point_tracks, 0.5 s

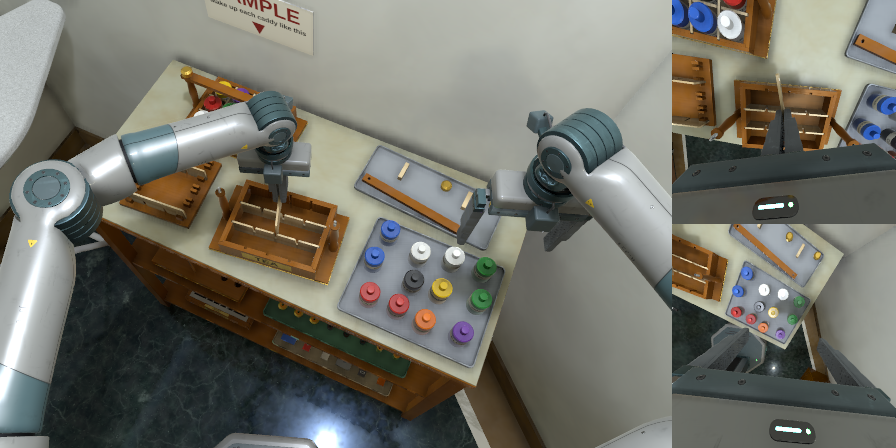R 269 23 847, -4 43 90, 100 8 0, 128. L -115 -60 1102, -3 43 90, 100 7 1, 3. Base. Camera 1087, 3 -43 -90
0: (533.0, 202.3, 0.739)
1: (458.5, 234.0, 0.847)
2: (551.6, 241.1, 0.848)
10: (275.0, 163.0, 0.994)
11: (284.5, 194.3, 1.102)
12: (273.3, 193.5, 1.102)
base: (0.000, 0.000, 0.000)

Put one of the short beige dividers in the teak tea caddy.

0: (533.1, 202.3, 0.739)
1: (458.6, 234.0, 0.847)
2: (551.7, 241.2, 0.848)
10: (296.9, 192.5, 0.990)
11: (303.4, 222.0, 1.097)
12: (294.0, 219.3, 1.099)
